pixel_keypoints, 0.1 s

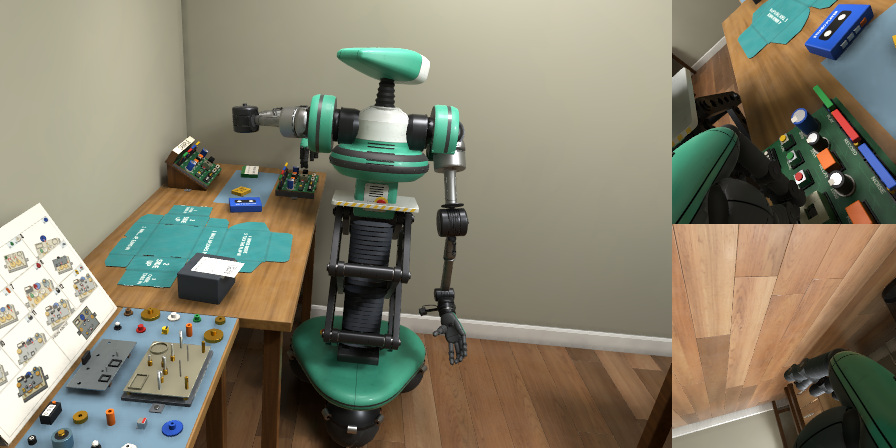R 372 425 1808, -39 36 -85, 55 83 9, 96, tips 15 -12 123, 21 106 124, 4 106 125, -13 107 122, -28 104 102. L -126 -237 2114, -7 91 41, 6 -41 91, 0, tips 14 -42 124, 24 -48 125, 7 -52 125, -10 -41 62, -21 -39 57. Base. Camera 1546, 7 -91 -41

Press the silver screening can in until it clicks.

Rt500500500i500500500m500500500r500500500l500500500 L469367500t500497498i500499500m500501500r500500500l500500500 B500500500
